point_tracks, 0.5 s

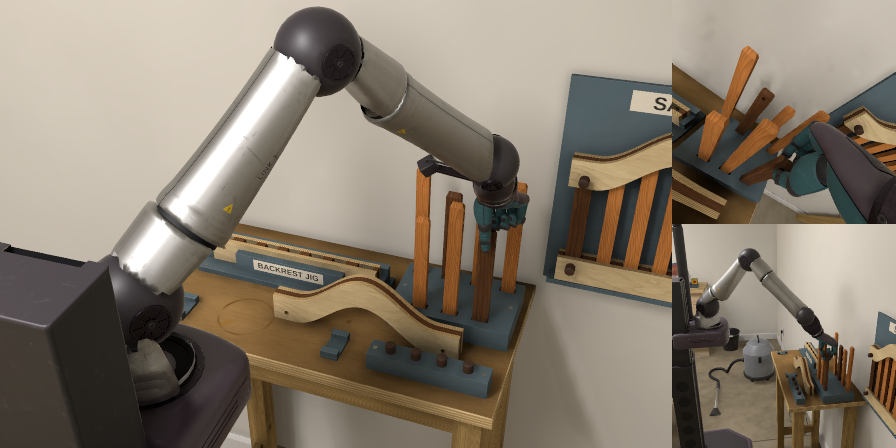R 253 27 1340, 2 84 54, 38 -50 78, 2, tips 15 35 125, 16 59 126, 6 43 74, -10 40 66, -21 39 60. Base. Camera 1761, -2 -84 -54
0: (493.2, 176.5, 1.276)
1: (485.3, 242.8, 1.332)
2: (488.3, 236.1, 1.349)
3: (0.015, 0.035, 0.125)
4: (0.016, 0.059, 0.126)
5: (0.006, 0.043, 0.074)
6: (-0.010, 0.040, 0.066)
7: (-0.021, 0.039, 0.060)
base: (0.000, 0.000, 0.000)

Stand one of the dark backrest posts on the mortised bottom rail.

0: (494.9, 153.6, 1.253)
1: (487.4, 221.6, 1.310)
2: (490.2, 215.4, 1.326)
3: (0.017, 0.050, 0.120)
4: (0.018, 0.046, 0.121)
5: (0.006, 0.043, 0.070)
6: (-0.010, 0.040, 0.061)
7: (-0.021, 0.039, 0.057)
